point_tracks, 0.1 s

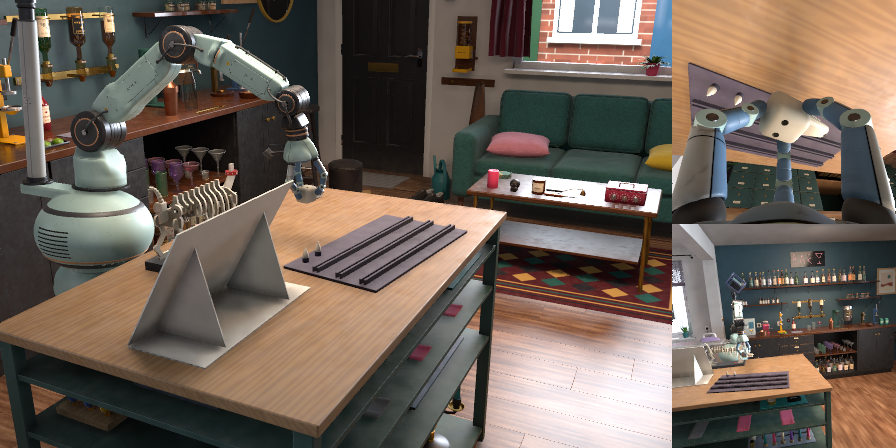R -82 -91 1917, 13 94 33, 63 -33 70, 47, tips 0 -30 146, 28 16 146, -28 16 146. Base. Camera 683, 0 -95 -32
0: (298.7, 147.9, 1.878)
1: (297.1, 193.9, 1.894)
2: (313.0, 186.6, 1.941)
3: (0.000, -0.030, 0.146)
4: (0.028, 0.016, 0.146)
5: (-0.028, 0.016, 0.146)
base: (0.000, 0.000, 0.000)

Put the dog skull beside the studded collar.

0: (283.6, 136.3, 1.882)
1: (283.9, 181.4, 1.903)
2: (295.9, 176.0, 1.941)
3: (0.000, -0.015, 0.140)
4: (0.007, 0.004, 0.137)
5: (-0.007, 0.005, 0.137)
